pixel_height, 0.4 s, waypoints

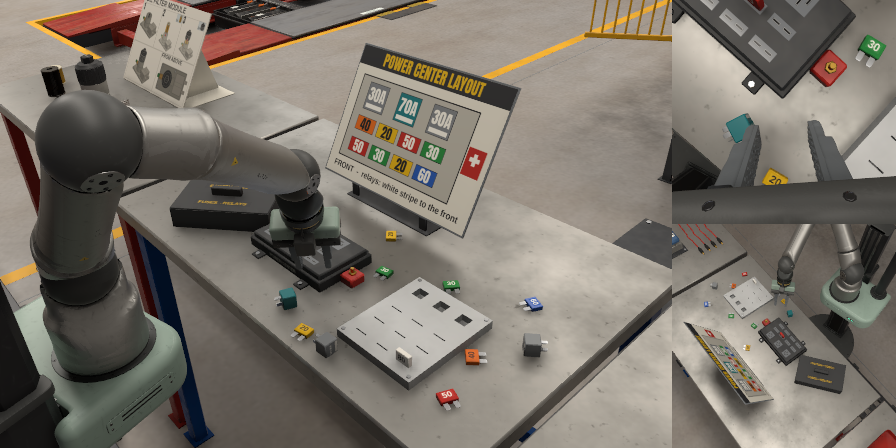R -74 665 916, 5 94 33, 100 -3 -5, 40. Base. Camera 767, -3 54 84, 100 5 0

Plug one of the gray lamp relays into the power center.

R325306082502438505500
